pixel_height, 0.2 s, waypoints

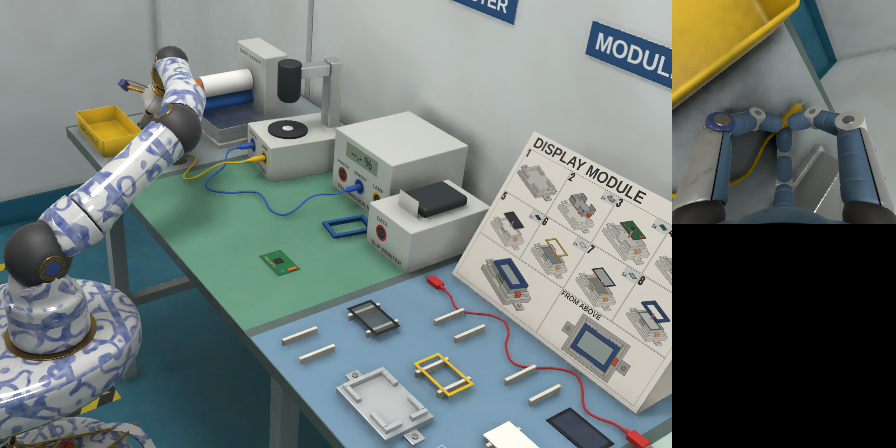R -399 839 1827, -29 81 51, 55 -30 78, 8, tips 0 -11 133, 12 7 133, -9 6 133. Base. Camera 847, 3 52 85, 100 -6 0

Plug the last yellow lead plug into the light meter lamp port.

R154121007500500500492t500504497i494497497m503497497 B500500500
